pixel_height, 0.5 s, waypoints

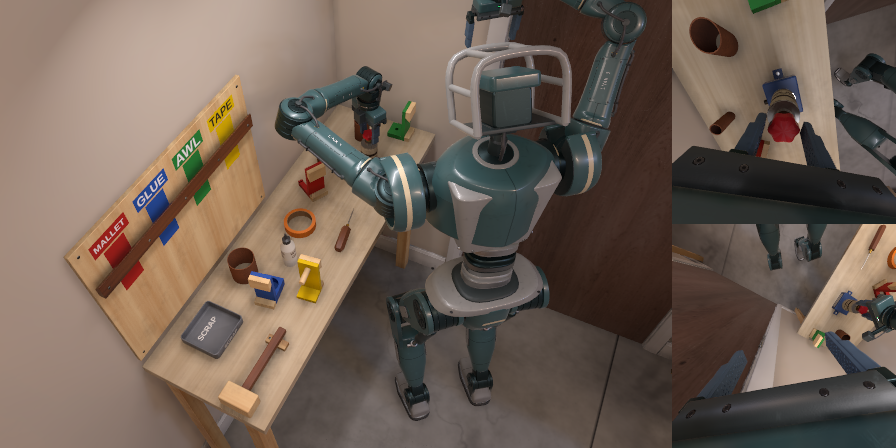R 359 917 1305, 0 100 0, -97 0 -23, 110. L 46 1245 1307, 1 100 1, 57 0 -82, 49. Base. Camera 1421, -4 79 61, 100 4 0

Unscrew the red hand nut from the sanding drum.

R490037504 L368134175501637501500 B500500500
